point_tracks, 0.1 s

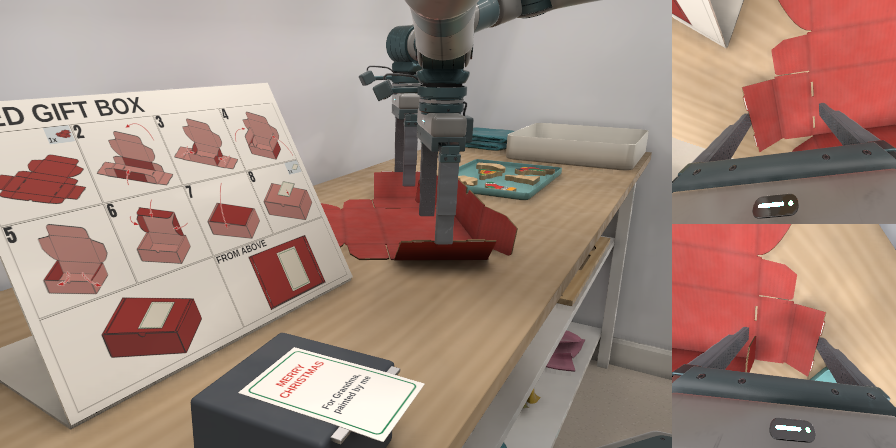R 143 -106 1233, 0 96 28, -2 -28 96, 128. L 151 -4 899, 0 95 30, -3 -30 95, 128. Base. Camera 315, 0 -96 -29
0: (405.4, 114.4, 1.200)
1: (408.4, 179.8, 1.162)
2: (399.1, 165.9, 1.304)
10: (438.1, 141.7, 0.863)
11: (425.5, 206.9, 0.970)
12: (443.6, 235.5, 0.828)
base: (0.000, 0.000, 0.000)

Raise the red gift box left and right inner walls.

0: (404.6, 116.4, 1.211)
1: (408.0, 180.6, 1.170)
2: (398.5, 168.5, 1.313)
10: (439.3, 145.6, 0.854)
11: (426.2, 209.2, 0.963)
12: (444.1, 241.2, 0.823)
